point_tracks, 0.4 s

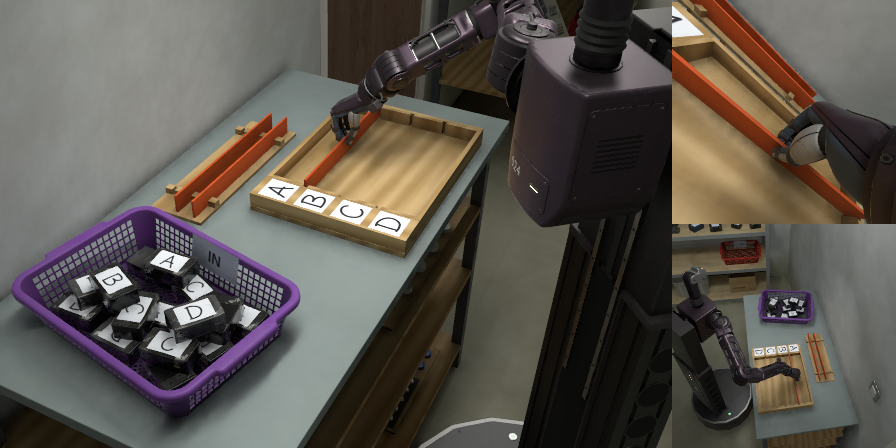R 20 -180 1668, -1 81 59, -91 -25 33, 1, tips 12 32 105, 17 46 106, 3 45 105, -10 46 102, -23 48 92. Base. Camera 924, 1 -79 -61
0: (345.3, 88.0, 1.598)
1: (348.9, 140.0, 1.665)
2: (339.9, 137.9, 1.672)
3: (0.012, 0.032, 0.105)
4: (0.017, 0.046, 0.106)
5: (0.003, 0.045, 0.105)
6: (-0.010, 0.046, 0.102)
7: (-0.023, 0.048, 0.092)
base: (0.000, 0.000, 0.000)

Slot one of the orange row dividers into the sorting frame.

0: (345.7, 90.6, 1.601)
1: (349.0, 142.4, 1.669)
2: (340.4, 140.3, 1.675)
3: (0.011, 0.037, 0.103)
4: (0.017, 0.043, 0.104)
5: (0.004, 0.043, 0.104)
